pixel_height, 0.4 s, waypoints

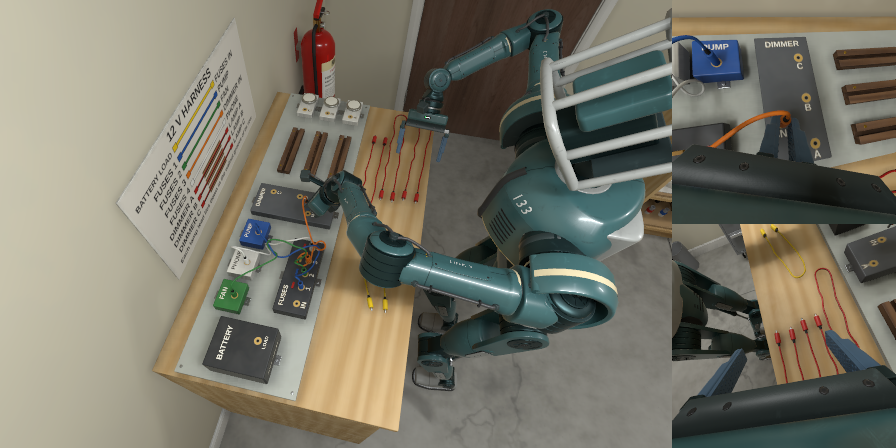R 255 869 791, -17 79 -60, -96 2 30, 110. L -68 924 642, -48 82 31, 54 0 84, 13. Base. Camera 1019, 1 85 53, 100 -1 0

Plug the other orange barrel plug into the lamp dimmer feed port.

R418152150 L308205085500500500487 B500500500
